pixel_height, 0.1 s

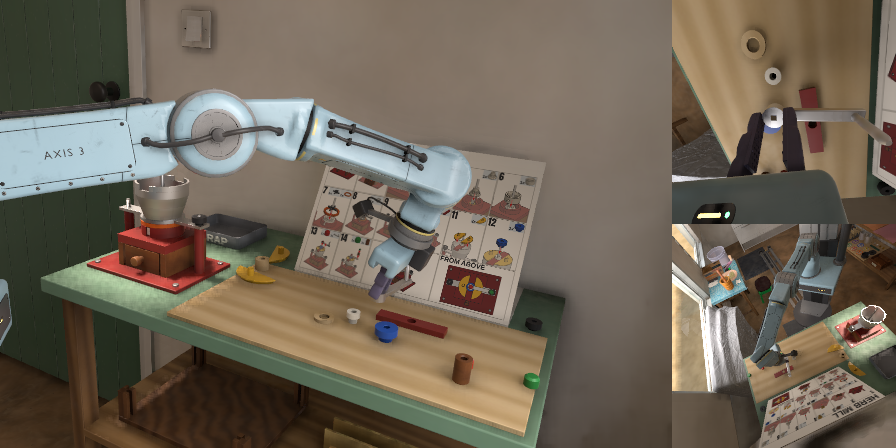R 100 346 793, -30 94 16, 46 0 89, 22. Base. Camera 429, 2 30 95, 100 -7 0

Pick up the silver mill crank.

R380286084499468501478 B500500500
